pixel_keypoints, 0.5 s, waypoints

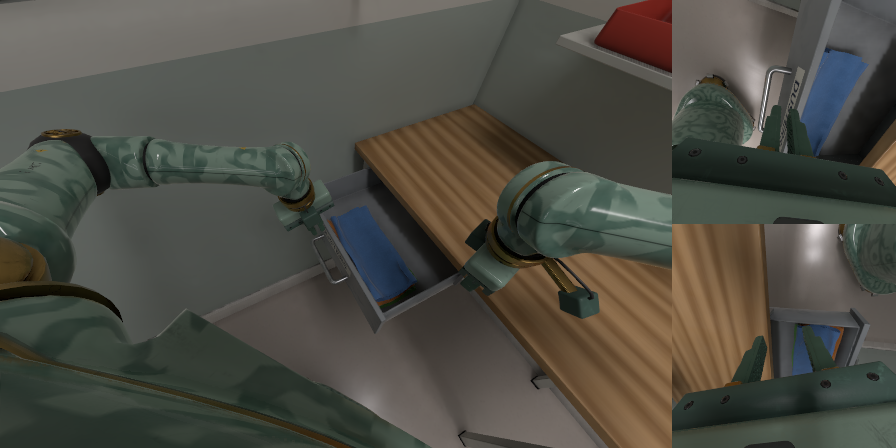R 240 81 426, 15 46 88, -75 63 -20, 47. L -46 9 605, 21 49 85, 87 -49 7, 10. Base. Head 26 54. Camera 1302, 0 -58 -81

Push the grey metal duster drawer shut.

R710554440679565460655615453 L467487556489518546476530547 B500500500
